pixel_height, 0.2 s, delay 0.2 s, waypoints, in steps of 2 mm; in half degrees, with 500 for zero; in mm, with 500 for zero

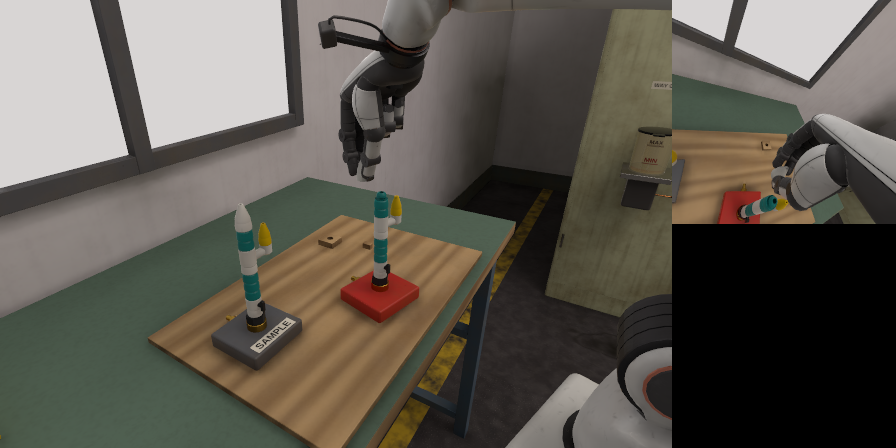R 42 208 650, 0 100 1, -29 -1 96, 10, tips 21 51 175, 34 82 178, 9 82 177, -14 60 79, -31 59 72. Camera 1290, -1 43 90, 100 2 0

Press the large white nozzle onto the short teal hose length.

R383171539498500499490t504532487i496482493m499484492r500500500l501500500
